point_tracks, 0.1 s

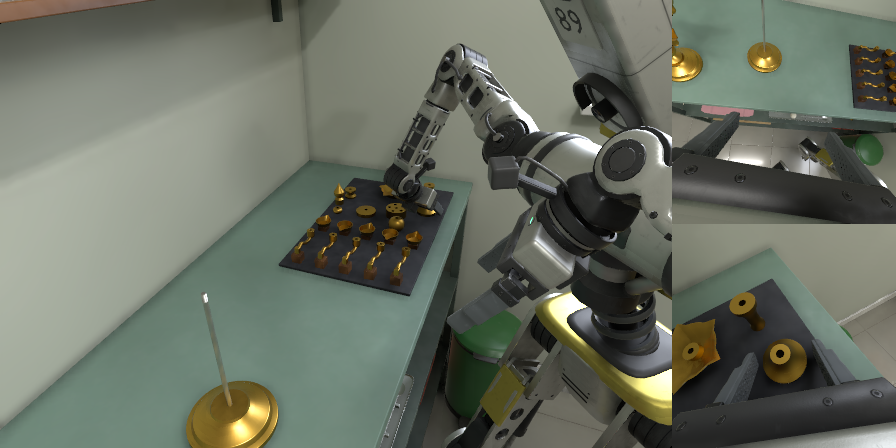R 259 -48 1301, 49 30 82, 76 31 -57, 70. L 161 74 523, -47 57 67, 50 -46 74, 110. Base. Camera 665, -3 -86 -52
0: (410.9, 191.0, 1.203)
1: (412.5, 201.5, 1.327)
2: (440.1, 210.8, 1.276)
10: (560.6, 228.6, 0.442)
11: (490.3, 258.2, 0.570)
12: (459.2, 322.7, 0.475)
base: (0.000, 0.000, 0.000)

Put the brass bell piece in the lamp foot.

0: (410.9, 191.0, 1.203)
1: (418.4, 203.5, 1.315)
2: (433.7, 208.7, 1.287)
10: (560.4, 228.4, 0.442)
11: (490.1, 258.0, 0.570)
12: (459.0, 322.5, 0.475)
